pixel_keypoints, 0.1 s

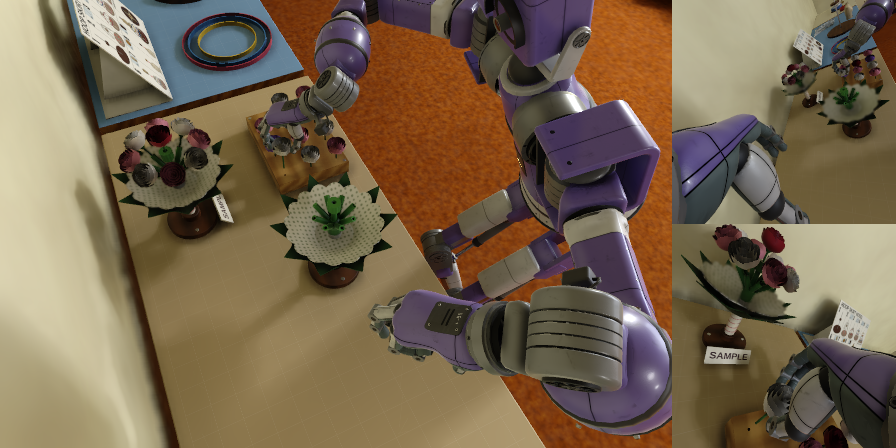R -127 -183 1132, -13 53 84, -95 -30 5, 39, tips 15 18 124, 24 71 125, 6 73 125, -10 41 57. L 103 143 582, -1 56 83, 86 43 -29, 80, tips 15 1 125, 24 -94 125, 6 -94 125, -10 -40 66. Base. Camera 984, 0 -56 -83

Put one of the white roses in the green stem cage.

R448296457456365457438357459t501523495i499490498m500488497r499501499 L604613500624710500548647500t500500500i500501500m500500500r500500500 B500500500
